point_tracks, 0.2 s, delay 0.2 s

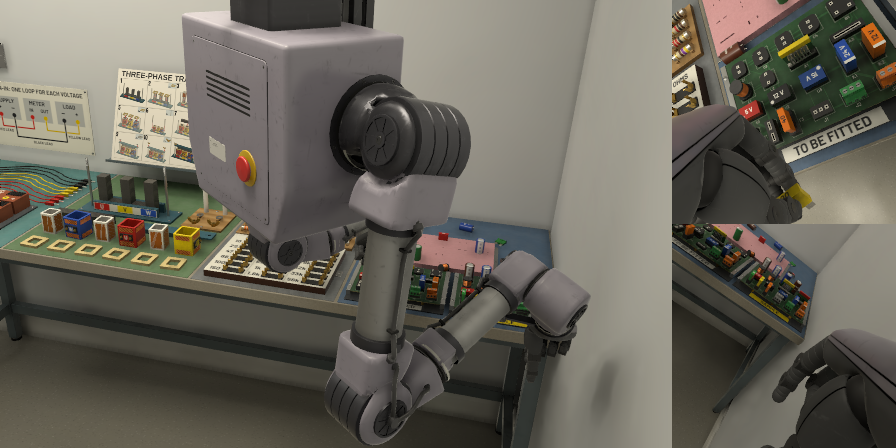R 340 245 1126, -3 90 43, 33 -40 85, 23, tips 15 20 124, 23 73 126, 5 43 74, -11 40 66, -27 38 59. L 94 128 1544, -11 99 -7, 4 -7 -100, 0, tips 15 -38 123, 21 -54 125, 5 -53 125, -12 -43 56, -28 -40 51. Base. Camera 844, 3 -91 -42
0: (542.6, 305.8, 1.075)
1: (530.4, 371.9, 1.108)
2: (532.3, 357.5, 1.145)
3: (0.015, 0.020, 0.124)
4: (0.023, 0.073, 0.126)
5: (0.005, 0.043, 0.074)
6: (-0.011, 0.040, 0.066)
7: (-0.027, 0.038, 0.059)
10: (380.1, 226.8, 1.552)
11: (375.0, 277.0, 1.534)
12: (374.2, 276.9, 1.554)
13: (0.015, -0.038, 0.123)
14: (0.021, -0.054, 0.125)
15: (0.005, -0.053, 0.125)
16: (-0.012, -0.043, 0.056)
17: (-0.028, -0.040, 0.051)
base: (0.000, 0.000, 0.000)

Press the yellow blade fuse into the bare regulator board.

0: (542.7, 305.8, 1.075)
1: (530.4, 371.9, 1.108)
2: (532.3, 357.5, 1.145)
5: (0.005, 0.044, 0.074)
7: (-0.027, 0.038, 0.060)
10: (377.8, 224.6, 1.563)
11: (376.1, 274.8, 1.551)
12: (373.0, 274.2, 1.570)
13: (0.021, -0.076, 0.102)
14: (0.019, -0.030, 0.112)
15: (0.005, -0.034, 0.112)
